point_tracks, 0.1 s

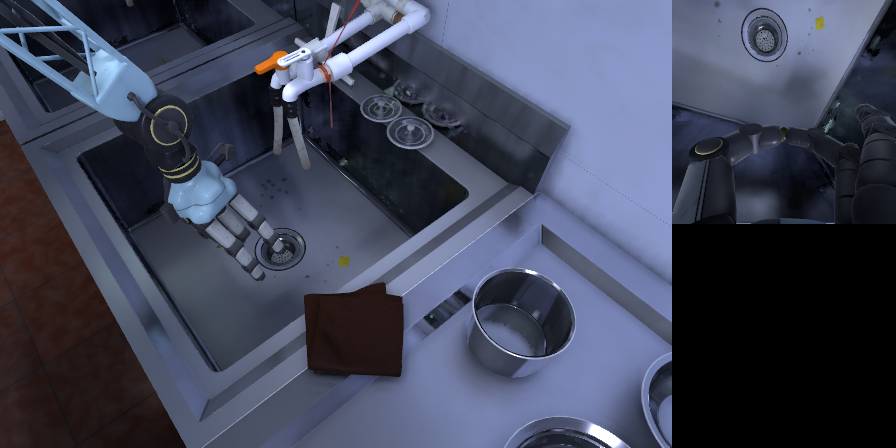R -201 31 872, 19 64 74, 84 29 -47, 2, tips 0 -14 157, 30 100 173, 0 12 159, -30 100 174. Camera 945, -3 -59 -80
0: (197.3, 194.4, 0.783)
1: (219.4, 238.2, 0.877)
2: (228.4, 242.1, 0.867)
3: (0.000, -0.014, 0.157)
4: (0.030, 0.100, 0.173)
5: (0.000, 0.012, 0.159)
6: (-0.030, 0.100, 0.174)

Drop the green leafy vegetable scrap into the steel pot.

0: (193.9, 176.6, 0.735)
1: (217.7, 225.5, 0.828)
2: (226.6, 228.5, 0.820)
3: (0.000, -0.012, 0.156)
4: (0.030, 0.101, 0.173)
5: (0.000, 0.008, 0.157)
